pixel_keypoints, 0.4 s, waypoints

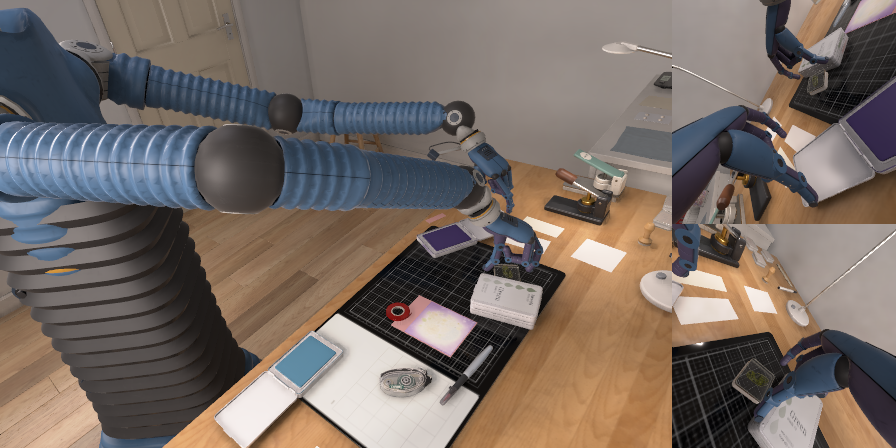R 379 92 976, 16 81 56, 96 0 -27, 46, tips 15 -2 142, 15 84 142, 6 34 80, -9 32 70. L 406 -56 1142, 32 80 51, -45 -34 83, 60, tips 15 12 142, 15 -92 142, 6 -34 80, -9 -32 70. Camera 731, -12 -82 -57

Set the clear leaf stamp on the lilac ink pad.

R673497507655561506683563508t500500500i500500500m499500500 L649403497643456500668472494t500502500i500496500m500500501r500500501
